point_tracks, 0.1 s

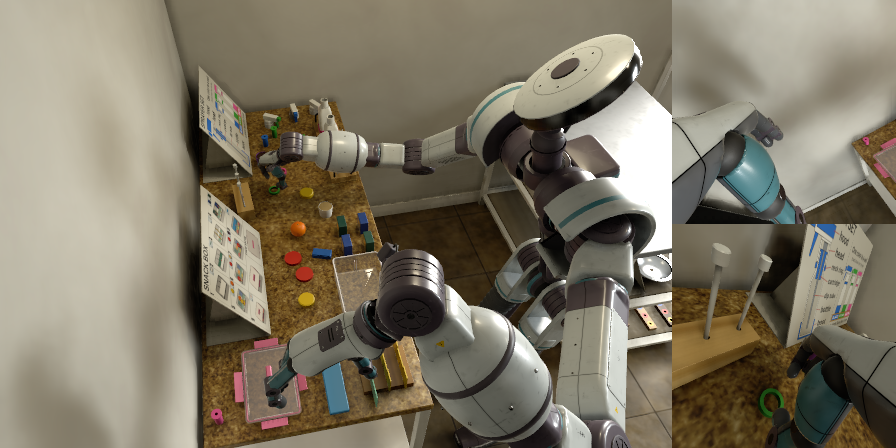R -234 -157 2009, 4 68 73, -67 -52 52, 30, tips 24 23 134, 25 93 136, 9 54 93. L -17 241 823, 3 68 73, 98 -17 12, 119, tips 21 14 152, 30 -130 154, 6 -130 154. Base. Camera 1398, -3 -68 -73
0: (268.8, 156.5, 1.921)
1: (276.9, 184.4, 1.996)
2: (268.8, 178.0, 2.022)
3: (0.024, 0.023, 0.134)
4: (0.025, 0.093, 0.136)
5: (0.009, 0.054, 0.093)
10: (319.7, 338.3, 0.735)
11: (367.4, 369.9, 0.831)
12: (278.9, 388.8, 0.814)
13: (0.021, 0.014, 0.152)
14: (0.030, -0.130, 0.154)
15: (0.006, -0.130, 0.154)
base: (0.000, 0.000, 0.000)

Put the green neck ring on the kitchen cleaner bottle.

0: (269.4, 158.7, 1.927)
1: (277.2, 186.4, 2.002)
2: (269.1, 179.9, 2.028)
3: (0.024, 0.023, 0.135)
5: (0.009, 0.055, 0.093)
10: (319.8, 338.4, 0.735)
11: (367.5, 369.9, 0.831)
12: (279.1, 388.8, 0.814)
